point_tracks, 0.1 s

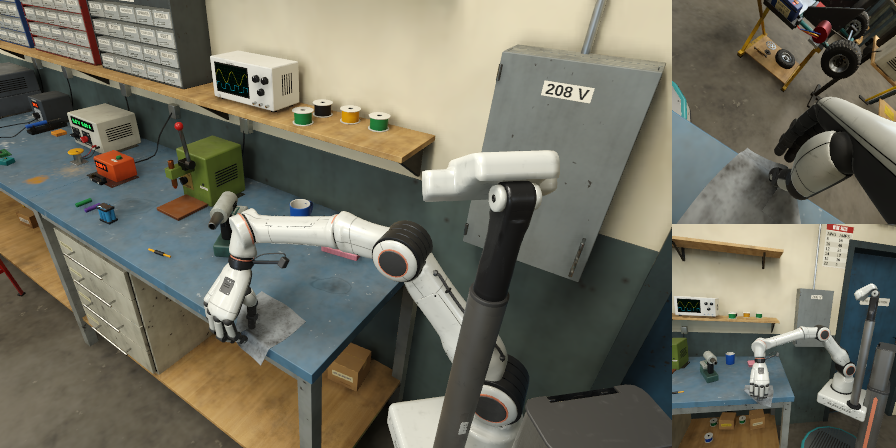R -243 286 1186, 12 72 69, -54 63 -56, 21, tips 22 45 177, 30 88 178, 6 87 178, -18 88 172, -39 90 155. Camera 1824, 2 -85 -53
0: (232.5, 302.6, 1.103)
1: (249.8, 323.2, 1.197)
2: (239.9, 334.8, 1.174)
3: (0.022, 0.045, 0.177)
4: (0.030, 0.088, 0.178)
5: (0.006, 0.087, 0.178)
6: (-0.018, 0.088, 0.172)
7: (-0.039, 0.090, 0.155)

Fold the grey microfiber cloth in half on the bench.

0: (233.8, 294.4, 1.099)
1: (250.5, 316.5, 1.192)
2: (240.6, 327.6, 1.169)
3: (0.021, 0.046, 0.177)
5: (0.006, 0.088, 0.178)
